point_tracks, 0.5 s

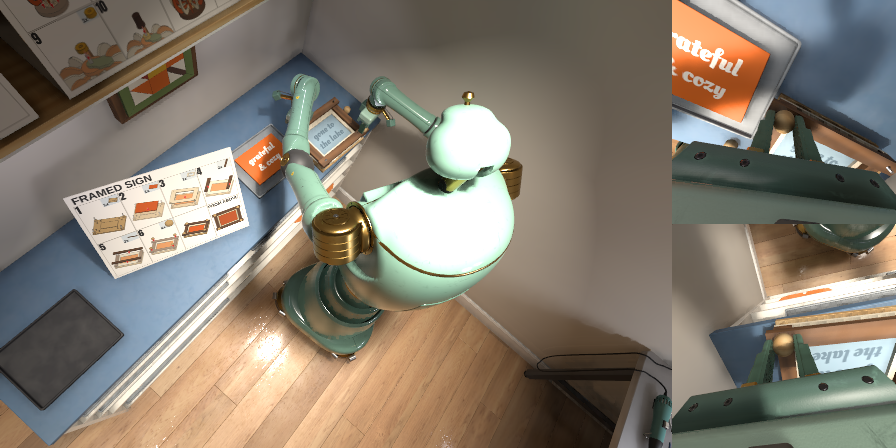R 107 -367 1447, -24 35 91, -59 69 -42, 27. L -146 -346 1372, -24 36 90, 44 -79 43, 26. Base. Camera 1986, 24 -35 -90
0: (373.5, 106.4, 1.338)
1: (366.5, 122.7, 1.457)
2: (359.6, 129.9, 1.437)
10: (299.7, 105.6, 1.264)
11: (297.6, 122.5, 1.382)
12: (291.4, 131.2, 1.362)
base: (0.000, 0.000, 0.000)

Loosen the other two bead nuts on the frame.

0: (373.5, 106.3, 1.338)
1: (365.1, 119.5, 1.460)
2: (360.9, 132.8, 1.433)
10: (299.9, 105.7, 1.264)
11: (296.1, 119.5, 1.385)
12: (293.4, 134.5, 1.359)
